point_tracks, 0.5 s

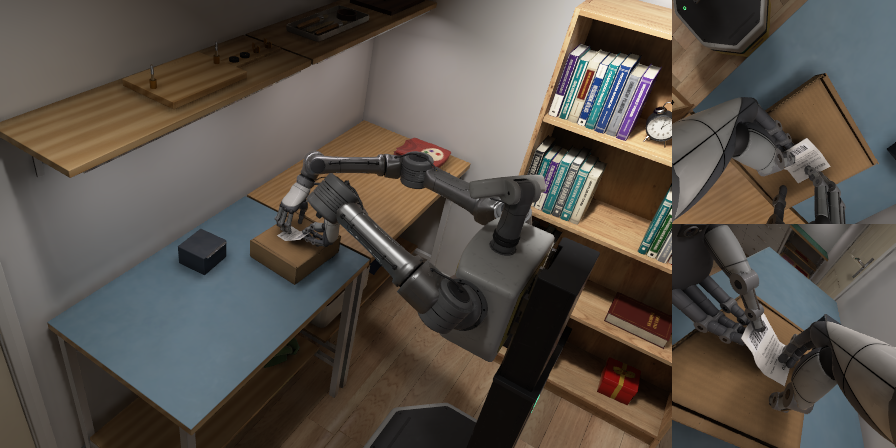R -145 4 2108, -8 77 63, -65 44 -62, 49, tips 13 18 134, 25 83 135, 7 83 135, -11 84 131. L -97 36 2038, -75 3 66, -31 -90 -31, 0, tips 17 -41 134, 25 -57 136, 7 -58 136, -11 -53 131. Base. Camera 2161, 10 -79 -60
0: (294.6, 196.7, 2.032)
1: (300.1, 219.8, 2.129)
2: (286.5, 228.6, 2.087)
3: (0.013, 0.018, 0.134)
4: (0.025, 0.083, 0.135)
5: (0.007, 0.083, 0.135)
6: (-0.011, 0.084, 0.131)
10: (332.7, 233.1, 1.959)
11: (305.2, 231.0, 2.035)
12: (307.1, 236.4, 2.041)
13: (0.017, -0.041, 0.134)
14: (0.025, -0.057, 0.136)
15: (0.007, -0.058, 0.136)
16: (-0.011, -0.053, 0.131)
base: (0.000, 0.000, 0.000)

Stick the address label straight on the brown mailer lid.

0: (294.6, 197.3, 2.034)
1: (300.3, 220.3, 2.131)
2: (286.7, 229.2, 2.089)
4: (0.026, 0.084, 0.135)
5: (0.006, 0.084, 0.136)
10: (336.6, 233.7, 1.953)
11: (307.6, 228.3, 2.025)
12: (312.0, 240.3, 2.039)
13: (0.016, -0.032, 0.134)
14: (0.025, -0.073, 0.134)
15: (0.007, -0.073, 0.135)
16: (-0.011, -0.068, 0.131)
